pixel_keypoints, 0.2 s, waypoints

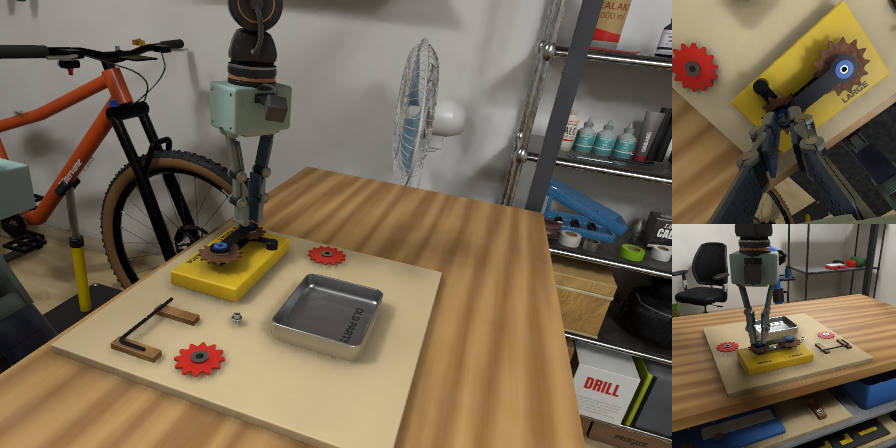R -130 -22 708, -10 91 41, -70 23 -68, 13. Base. Camera 372, 10 -91 -41

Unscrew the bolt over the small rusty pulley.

R415358500423476491401477509 B500500500
